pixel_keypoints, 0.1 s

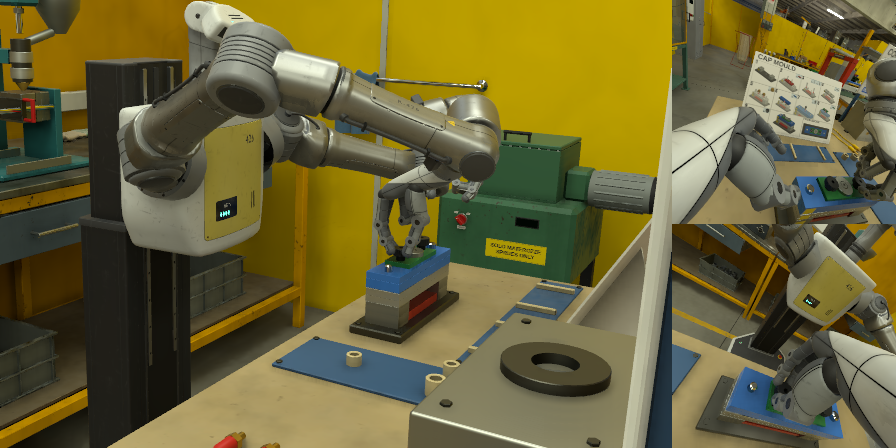R 103 37 1325, -4 97 24, -73 -19 65, 13, tips 16 37 133, 26 62 134, 6 71 135, -11 46 60. L 204 -55 1496, -36 73 -58, -90 -13 40, 30, tips 13 -18 134, 16 -83 135, 7 -47 80, -11 -43 71. Base. Camera 484, 3 -97 -24

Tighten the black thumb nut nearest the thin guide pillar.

R568422502571535504557530501t500499500i500501500m500501500r500500500 L630386500597450501626455500t500501500m500499500r500500500 B500500500
